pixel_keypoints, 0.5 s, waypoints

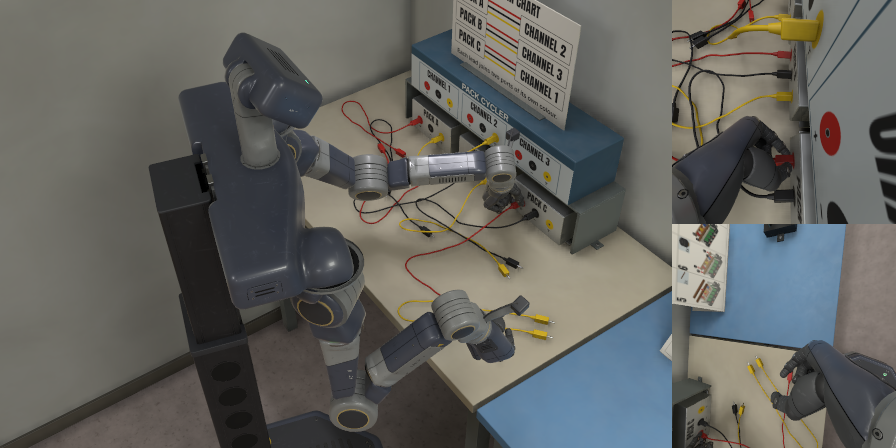R 327 194 1561, 32 -28 90, 39 91 15, 13, tips 16 27 124, 15 67 125, 7 43 74, -10 40 66, -22 39 59. L 452 -56 2004, 72 43 54, 61 -2 -79, 0, tips 12 -38 122, 16 -60 126, 7 -45 63, -11 -43 56, -22 -42 51. Base. Camera 2266, -6 -72 -69

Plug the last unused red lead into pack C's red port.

R658686501664638501669657501t501501500i500501500m500500499r500500500l500500499 L644432504679468499674467499t505480492i504527488m500500500r500500500l501501500 B500500500
